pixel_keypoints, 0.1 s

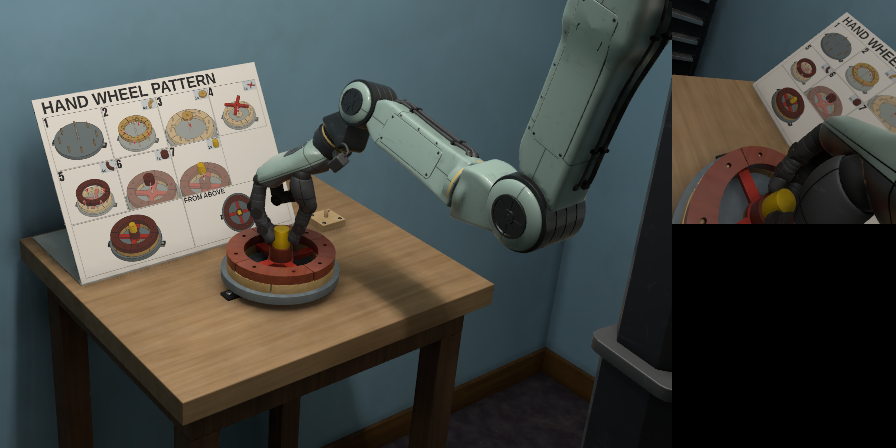R -87 13 1655, -6 89 45, -95 -19 26, 18, tips 19 36 148, 31 72 150, 8 74 149, -14 50 69. Base. Camera 854, 6 -89 -45

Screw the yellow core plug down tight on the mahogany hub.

R448408500451513500439507501t503520494i498489496m499488495r500501499 B500500500
